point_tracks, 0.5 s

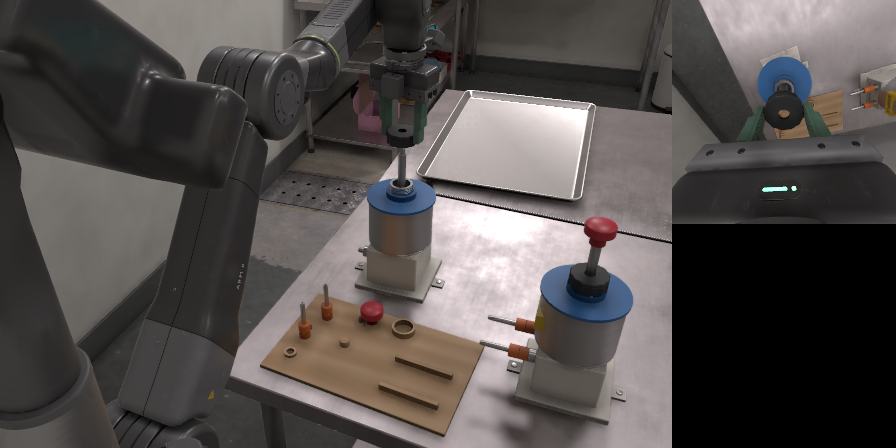R 116 -161 1098, 3 83 55, 80 31 -52, 54. Base. Camera 791, -4 -83 -55
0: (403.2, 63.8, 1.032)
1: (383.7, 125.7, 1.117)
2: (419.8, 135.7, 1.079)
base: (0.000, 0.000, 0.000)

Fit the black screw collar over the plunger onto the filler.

0: (402.8, 86.8, 1.053)
1: (385.9, 146.4, 1.136)
2: (416.8, 155.6, 1.103)
